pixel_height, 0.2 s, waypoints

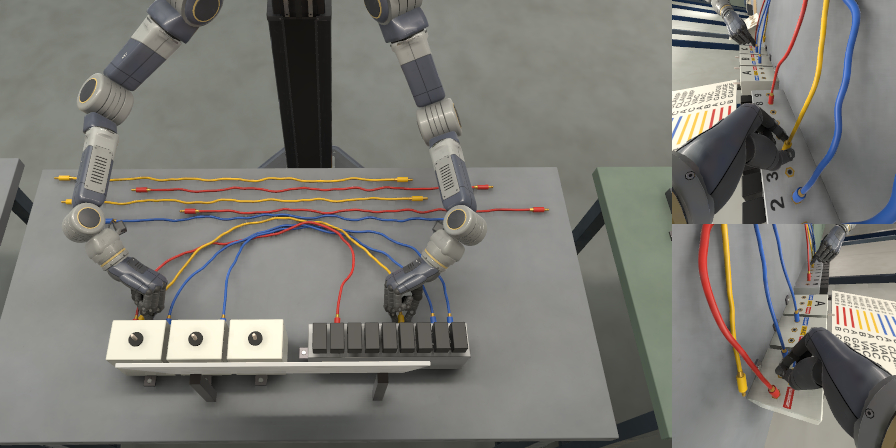R -385 1146 393, -1 70 -72, 100 -2 -4, 0, tips 8 48 121, 18 44 123, 6 45 63, -10 42 56, -22 42 51. L 141 1150 397, -2 70 -71, 100 4 1, 2, tips 15 -35 125, 16 -60 126, 7 -43 74, -10 -40 66, -21 -39 60. Base. Camera 1202, 0 88 47, 100 0 0

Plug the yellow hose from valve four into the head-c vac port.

R150317057t509507498i502493497m500500500r500501500l500500500 L400316052500500500499t502480492i503519492m500500497r500500497l500500497 B500500500
